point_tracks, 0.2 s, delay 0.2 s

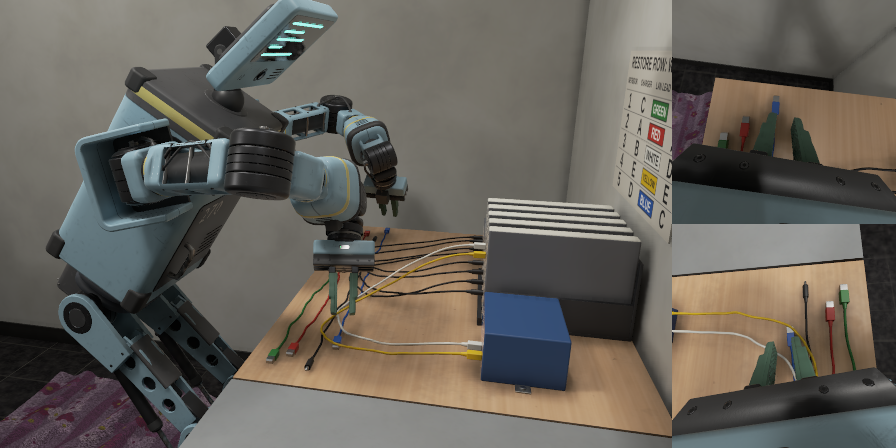R 13 150 1113, -2 94 -33, -100 -2 2, 22. L 151 -36 1739, 18 64 75, 94 11 -32, 22. Base. Camera 509, 1 -96 -27
0: (343.2, 242.9, 1.152)
1: (353.7, 307.0, 1.112)
2: (330.4, 306.6, 1.113)
10: (383.5, 180.4, 1.650)
11: (395.9, 210.8, 1.733)
12: (381.5, 209.2, 1.746)
base: (0.000, 0.000, 0.000)

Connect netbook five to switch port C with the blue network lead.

0: (343.9, 250.2, 1.160)
1: (349.7, 314.6, 1.119)
2: (326.7, 312.9, 1.124)
10: (383.7, 189.2, 1.673)
11: (393.4, 218.3, 1.760)
12: (378.8, 217.1, 1.769)
